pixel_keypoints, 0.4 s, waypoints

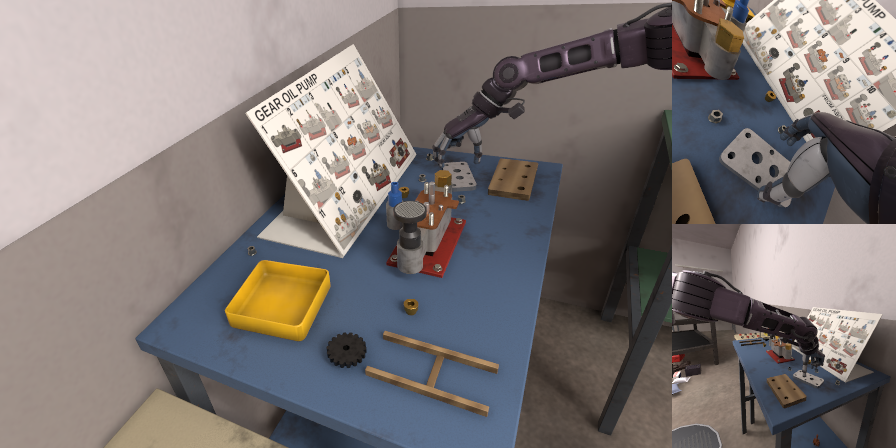R 270 -140 987, 10 82 57, -99 6 9, 64, tips 13 1 105, 20 77 106, 5 78 106, -8 34 55, -18 33 49. Base. Camera 518, -10 -82 -57

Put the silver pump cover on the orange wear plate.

R624329504641404504600408505t500497500i500503500m500503500r500500500l500500499 B500500500
